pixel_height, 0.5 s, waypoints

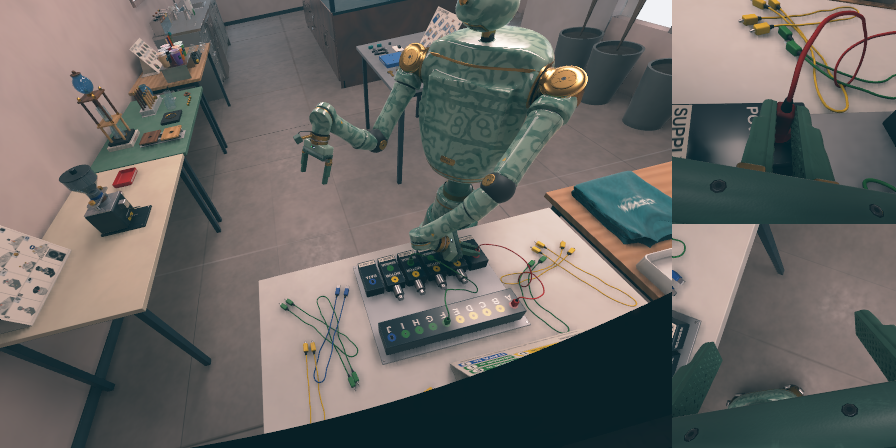R -170 677 883, -30 91 -29, -70 0 72, 110. L 384 914 655, 92 39 -6, -7 1 -100, 14. Base. Camera 985, -9 73 68, 99 13 0

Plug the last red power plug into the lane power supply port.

R313174308502500499500 L473250068500500502486 B500500499
